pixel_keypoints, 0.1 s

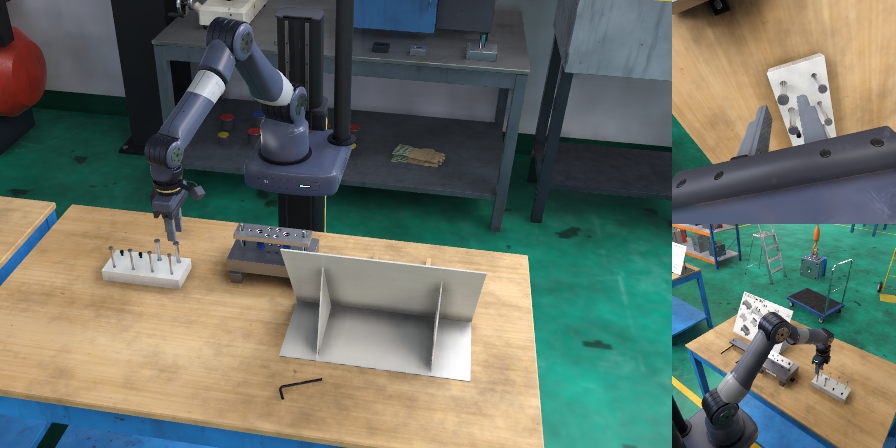R -396 19 1786, -2 83 56, -16 55 -82, 32. Base. Camera 1969, 2 -83 -56

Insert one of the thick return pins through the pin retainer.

R334454504
